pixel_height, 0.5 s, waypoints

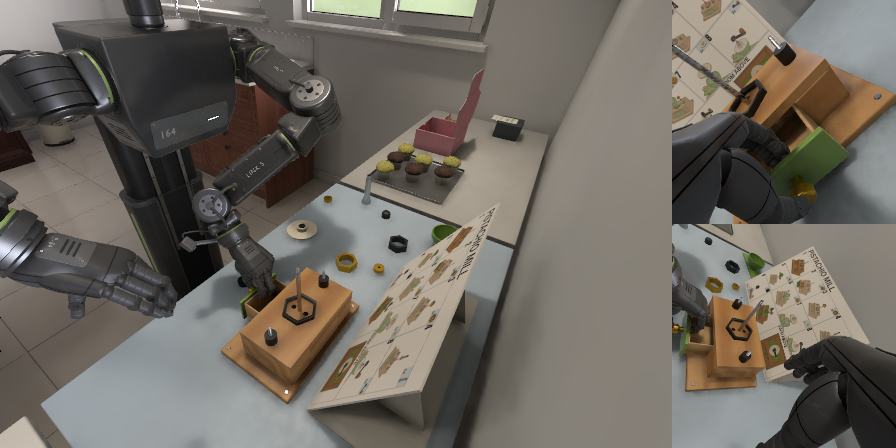R -242 319 240, 0 100 1, 97 0 25, 81, tips 13 -10 103, 18 89 104, 3 90 105, -11 90 102, -24 88 86. L -149 535 449, 4 100 1, -81 3 58, 26, tips 13 -19 104, 19 -58 105, 6 -58 105, -9 -36 47, -18 -35 42. Base. Camera 591, 2 62 79, 100 -4 0

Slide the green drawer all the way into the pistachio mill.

R123303272 L257289056500500500487t500497499i500501500m500501500r500501500l500500500 B500500500
